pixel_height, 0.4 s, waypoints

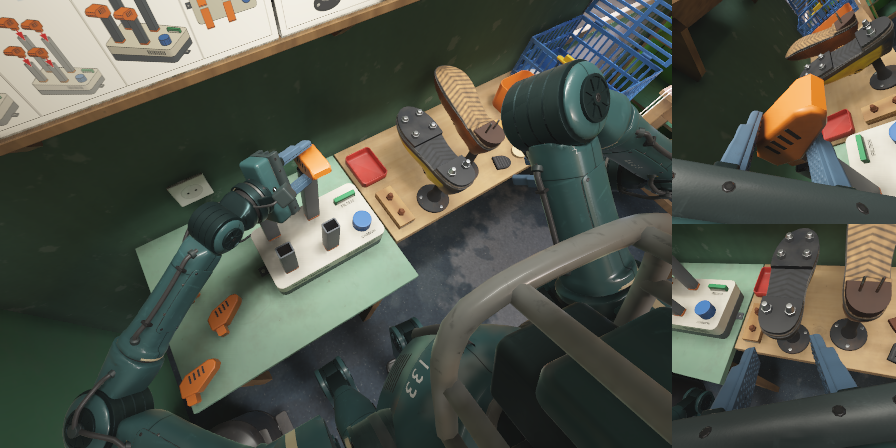R 394 539 379, -61 65 46, 61 1 80, 52. L -43 479 355, 59 24 77, 28 83 -48, 43. Base. Camera 797, 1 90 43, 100 -2 0

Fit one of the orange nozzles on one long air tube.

R525168259500500499500 L307161309501501500488 B500500500
